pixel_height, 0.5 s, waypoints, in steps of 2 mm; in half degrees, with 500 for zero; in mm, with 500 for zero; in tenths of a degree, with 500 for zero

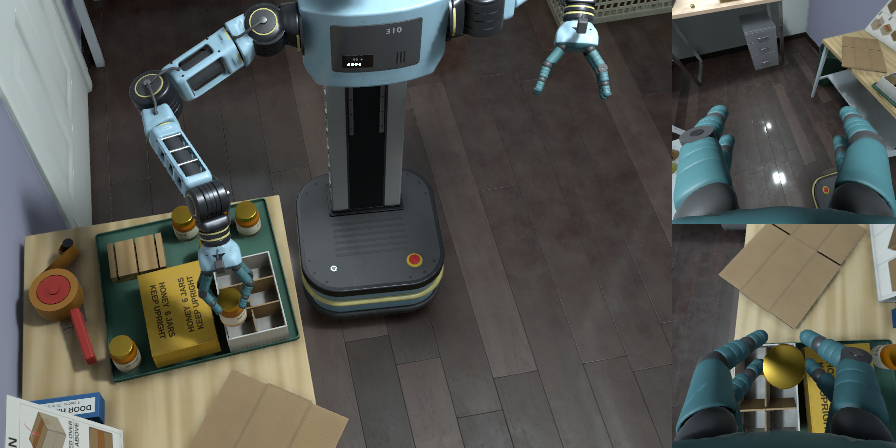R -260 1584 858, 12 82 -55, -98 0 -22, 32, tips 19 -24 131, 19 24 131, -19 29 132, -19 -30 132. L 434 1363 1207, -10 57 -81, -99 4 15, 112, tips 19 66 131, 19 -66 131, -19 -66 131, -19 66 131. Base. Camera 2547, -2 84 55, 100 3 0

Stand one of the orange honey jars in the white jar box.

R234301482499497500501t500500500i500500500m500472490r500528490 L571088592500500500500 B500500500
